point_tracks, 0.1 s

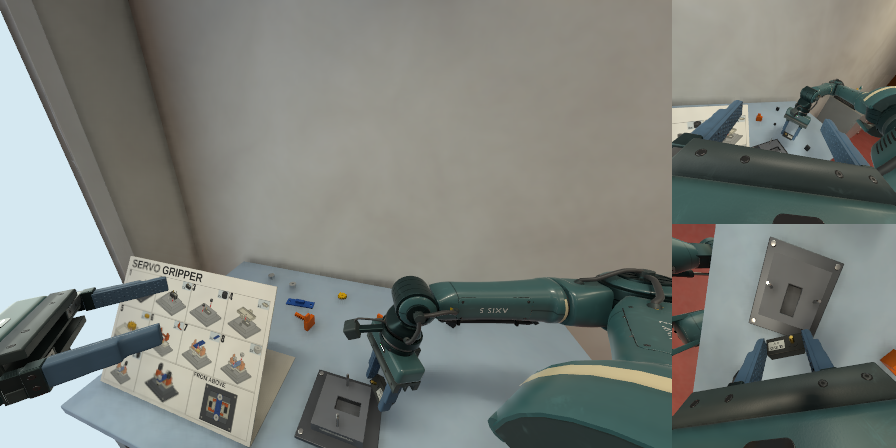R 82 315 432, -21 92 34, -25 -38 89, 49. L -220 100 269, 83 -15 53, 55 21 -81, 110. Base. Camera 1360, 0 -92 -39
0: (395.8, 340.0, 0.391)
1: (385.3, 406.1, 0.401)
2: (370.4, 369.1, 0.462)
10: (-15.2, 351.7, 0.205)
11: (144.3, 340.4, 0.216)
12: (156.3, 283.2, 0.321)
base: (0.000, 0.000, 0.000)

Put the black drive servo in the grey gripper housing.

0: (396.8, 336.9, 0.400)
1: (382.5, 401.2, 0.408)
2: (366.6, 371.0, 0.458)
10: (-15.1, 351.7, 0.205)
11: (144.4, 340.4, 0.216)
12: (156.3, 283.2, 0.321)
